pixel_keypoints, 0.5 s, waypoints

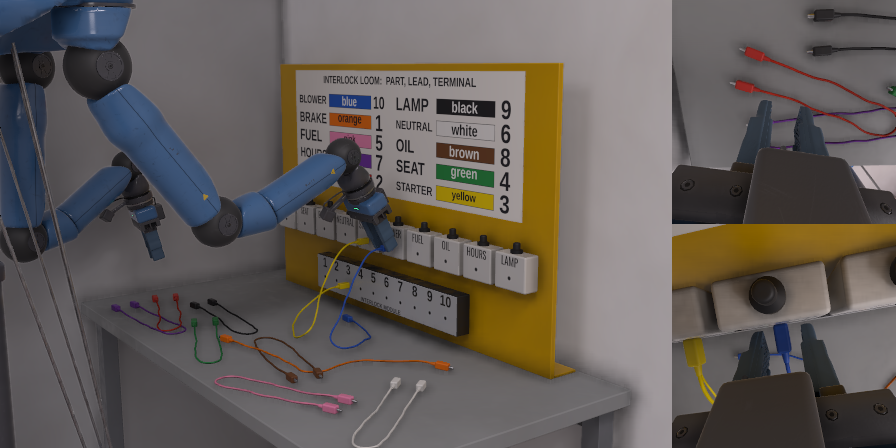R 105 40 1955, 40 81 42, 56 15 -82, 33. L -436 71 2179, 25 93 28, 41 16 -90, 24. Base. Camera 596, -2 -98 -18

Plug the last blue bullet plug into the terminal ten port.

R505442481518507484534512485 L306474500 B500500500
